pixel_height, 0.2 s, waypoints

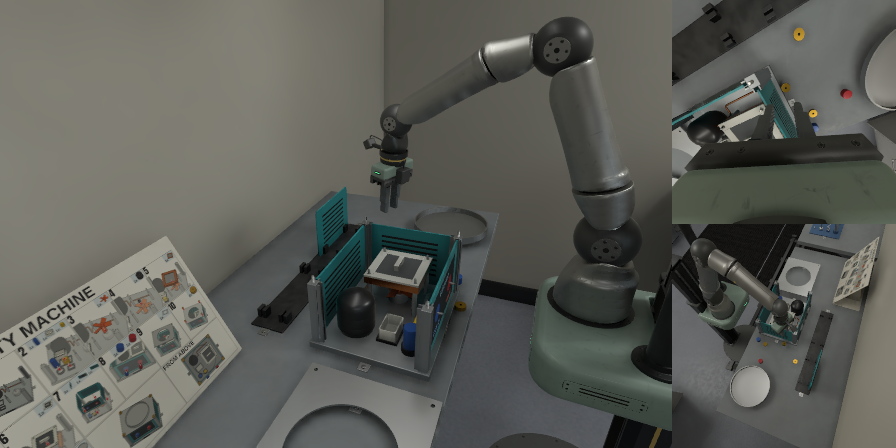R 118 457 1020, -6 100 6, 72 0 69, 28. Base. Camera 671, -2 44 90, 100 5 0

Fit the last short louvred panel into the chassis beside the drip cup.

R373198215507534505500
